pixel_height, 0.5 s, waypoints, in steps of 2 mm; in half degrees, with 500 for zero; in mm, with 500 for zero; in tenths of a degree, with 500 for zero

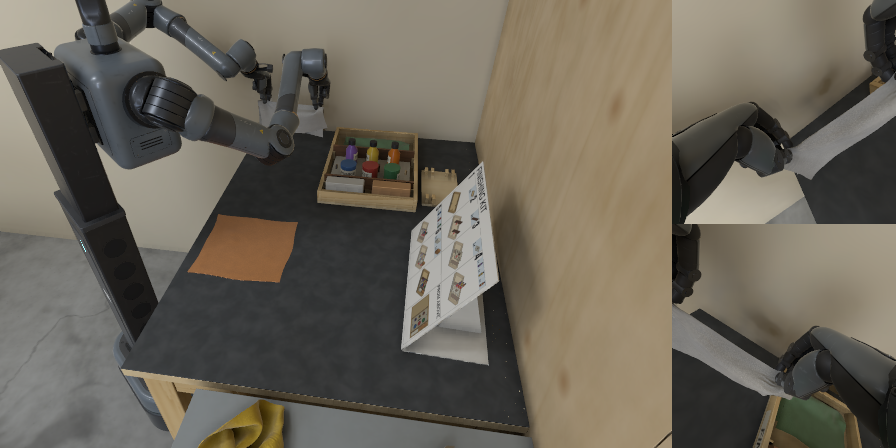R -62 678 1467, -3 100 -1, 20 1 98, 0, tips 18 44 121, 24 57 124, 6 54 123, -14 43 56. L -248 674 1503, 3 100 -1, -21 -1 -98, 0, tips 17 -43 121, 24 -57 124, 6 -55 123, -14 -43 57. Base. Camera 1679, 1 64 77, 100 -1 0

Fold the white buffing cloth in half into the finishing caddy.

R321092528502501500500t503521490i499488495m500490495r500500500 L268087530501501500500t503480491i499513495m500509496r500501500 B499500500
